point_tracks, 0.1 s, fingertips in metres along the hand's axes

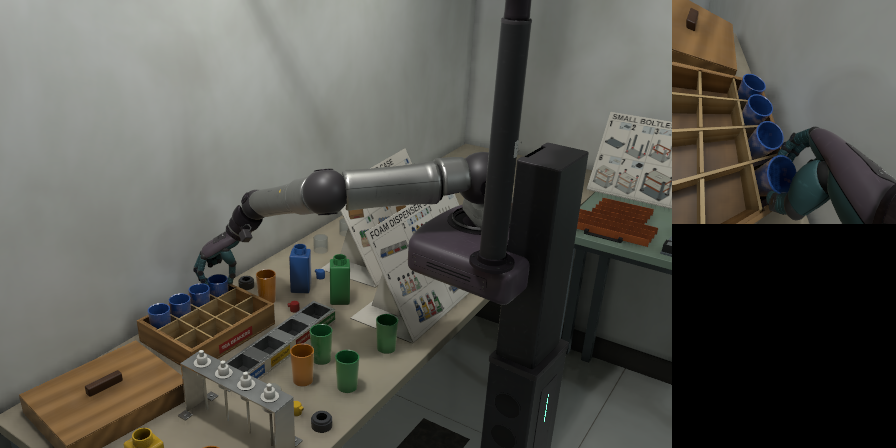R -313 148 1870, 0 90 43, -100 4 -8, 47, tips 15 15 124, 24 76 125, 6 77 125, -10 43 56, -22 41 51. Base. Camera 1026, 0 -90 -43
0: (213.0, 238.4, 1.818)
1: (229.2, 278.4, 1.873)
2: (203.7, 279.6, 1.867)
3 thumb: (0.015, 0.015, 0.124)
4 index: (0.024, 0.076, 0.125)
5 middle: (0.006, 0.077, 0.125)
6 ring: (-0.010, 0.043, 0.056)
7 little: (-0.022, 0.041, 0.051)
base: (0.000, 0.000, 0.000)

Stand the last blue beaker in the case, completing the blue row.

0: (213.2, 238.5, 1.818)
1: (230.5, 278.4, 1.873)
2: (202.5, 279.7, 1.867)
3 thumb: (0.015, 0.011, 0.124)
4 index: (0.024, 0.080, 0.125)
5 middle: (0.006, 0.081, 0.125)
6 ring: (-0.011, 0.042, 0.056)
7 little: (-0.021, 0.041, 0.052)
